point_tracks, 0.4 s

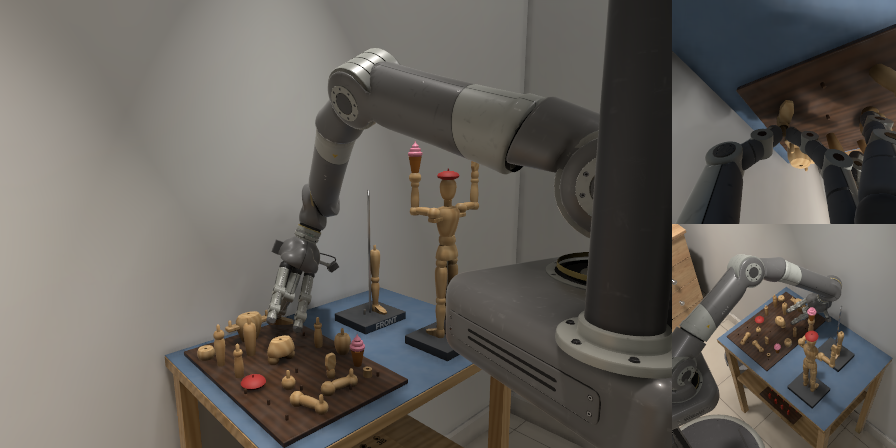R -136 200 1071, -37 93 -1, 26 9 -96, 1, tips 0 -14 176, 30 105 171, 0 11 178, -30 106 172. Camera 454, -3 -98 -19
0: (296.0, 260.2, 1.073)
1: (276.7, 306.3, 1.082)
2: (278.0, 308.8, 1.061)
3: (0.000, -0.014, 0.176)
4: (0.030, 0.105, 0.171)
5: (0.000, 0.011, 0.178)
6: (-0.030, 0.106, 0.172)

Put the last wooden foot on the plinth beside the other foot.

0: (298.6, 238.7, 1.066)
1: (280.5, 286.8, 1.063)
2: (283.7, 288.5, 1.046)
3: (0.000, -0.004, 0.172)
4: (0.030, 0.098, 0.175)
5: (0.000, -0.004, 0.171)
6: (-0.030, 0.109, 0.170)
